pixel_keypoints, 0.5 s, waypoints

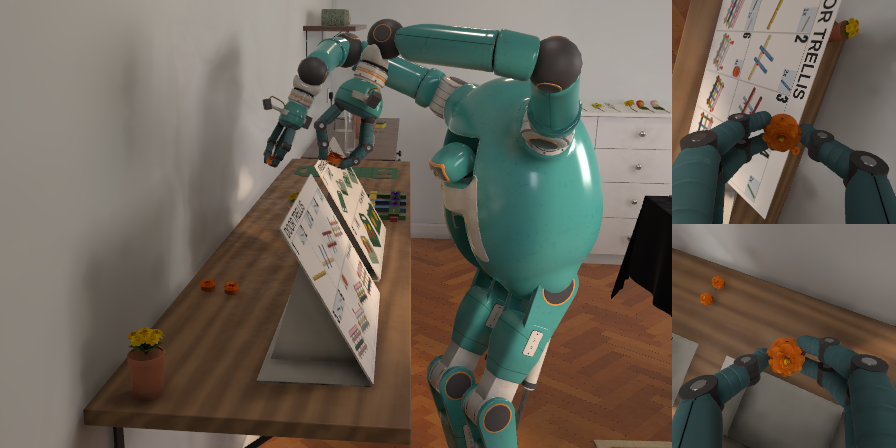R -151 -156 1823, -40 91 4, -33 -19 92, 21, tips 0 -19 145, 12 20 146, -12 19 146. L -3 -123 1372, -41 91 4, -87 -38 -31, 21, tips 0 20 145, 12 -19 146, -12 -19 146. Base. Camera 582, 1 -96 -27

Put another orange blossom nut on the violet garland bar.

R457336500440404504437402496t500513495i500489496m500490497 L524309500492394502504402498t500490497i500508497m500507498 B439432390
